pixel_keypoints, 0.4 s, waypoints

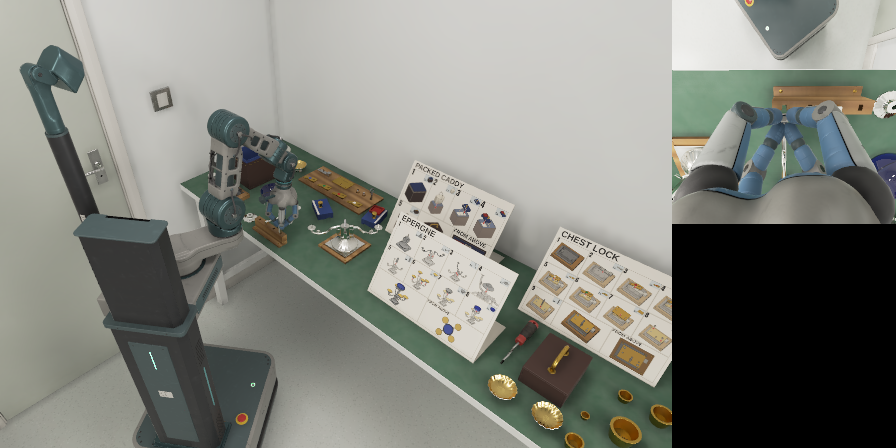R -203 -4 1810, -9 84 54, -1 -54 84, 7, tips 0 -16 157, 18 0 157, 0 10 155, -9 0 155. Base. Camera 2001, 0 -79 -62

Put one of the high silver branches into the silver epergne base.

R450439482448483485449479480t500519489i472500483m500476484r522500484 B500500500
